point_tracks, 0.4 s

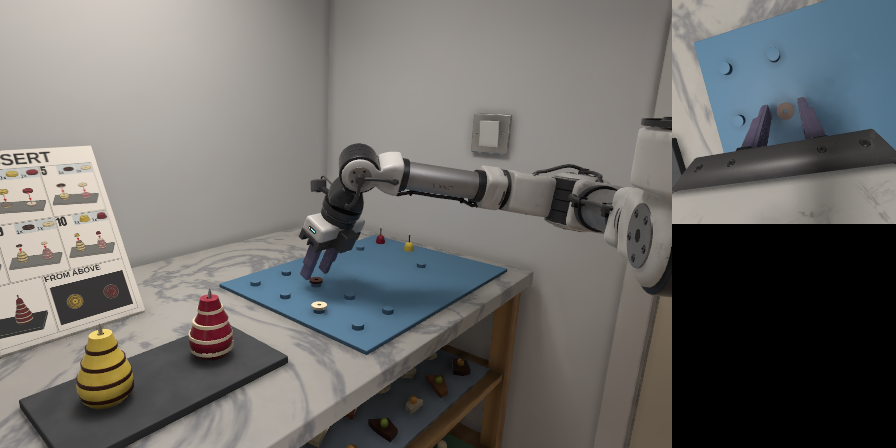R -38 84 899, -34 79 51, 68 -17 71, 38. Base. Camera 352, 2 -97 -25
0: (336.7, 217.1, 0.837)
1: (303.8, 271.5, 0.878)
2: (325.8, 264.2, 0.920)
base: (0.000, 0.000, 0.000)

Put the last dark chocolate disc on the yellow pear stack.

0: (336.5, 223.9, 0.841)
1: (303.7, 277.8, 0.882)
2: (325.6, 270.3, 0.923)
